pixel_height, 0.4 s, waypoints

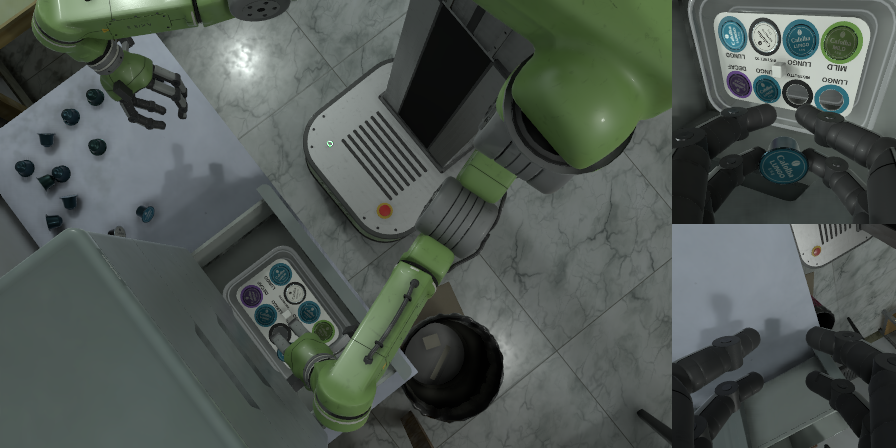R -312 1110 306, 45 83 -34, 88 -35 30, 31, tips 19 -24 147, 18 24 146, -18 24 146, -18 -24 147. L -70 1067 -124, -33 93 17, 56 33 -76, 12, tips 19 15 145, 18 -13 145, -18 -20 146, -18 20 146. Base. Camera 1230, 0 100 8, 100 0 0

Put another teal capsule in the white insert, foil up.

R154083083520483534501t500500500i500500500m500500500r500500500 L299349106479485471499t500500500i500500499m500507498r500494498 B500500500
